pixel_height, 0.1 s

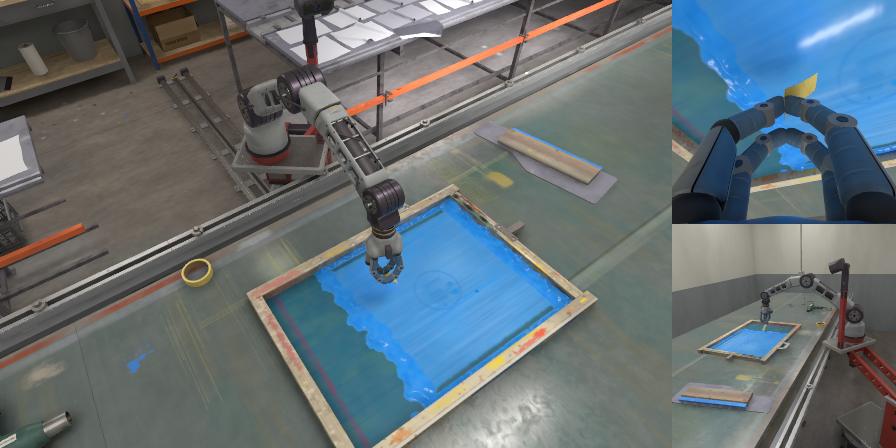R 76 960 676, 2 99 -17, 98 1 20, 0, tips 18 -4 146, 18 6 146, -18 6 145, -18 -3 146. Base. Camera 1097, -4 74 67, 100 6 0

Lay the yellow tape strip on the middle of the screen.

R405273132500500499500t500532477i500454461m500457464r500543461 B500500500
